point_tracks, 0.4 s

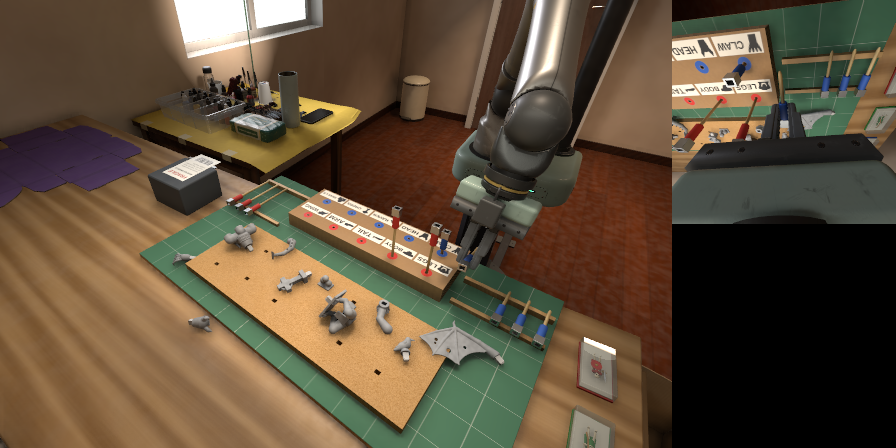R 215 55 569, -22 85 48, 78 45 -44, 11. Base. Camera 491, 0 -79 -61
0: (501.0, 190.5, 0.512)
1: (459.3, 252.3, 0.576)
2: (477.2, 261.6, 0.562)
base: (0.000, 0.000, 0.000)

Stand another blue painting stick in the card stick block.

0: (496.1, 151.3, 0.524)
1: (461.0, 224.4, 0.555)
2: (473.5, 228.9, 0.544)
